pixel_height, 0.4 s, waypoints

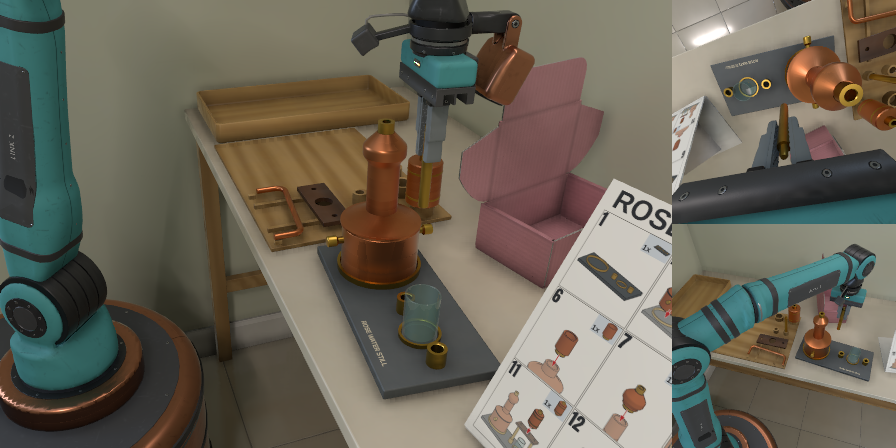R 118 303 724, 0 100 0, -27 0 96, 13. Camera 531, 1 49 87, 100 -2 0

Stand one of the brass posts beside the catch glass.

R411228141499502500487
